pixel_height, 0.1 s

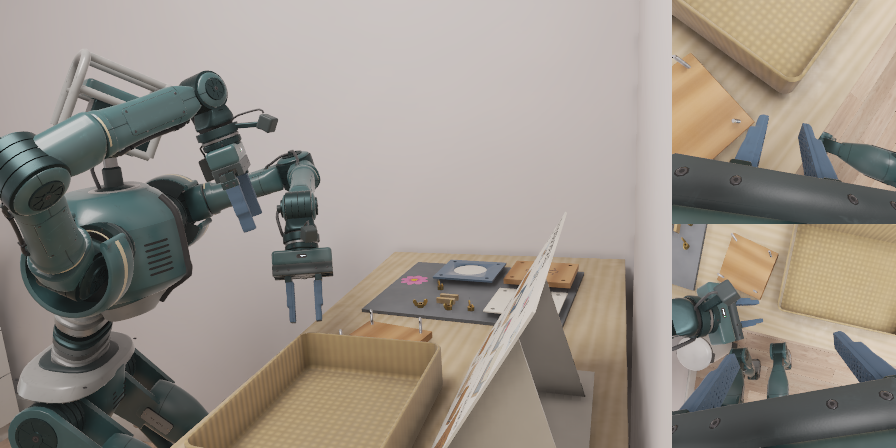R -158 205 1006, 25 97 1, 4 -1 -100, 110. L -92 414 1079, 0 88 -48, -100 -1 -2, 36. Base. Camera 493, -2 22 97, 100 9 0

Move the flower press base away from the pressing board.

R250215288 L305315078500500500500 B533490564
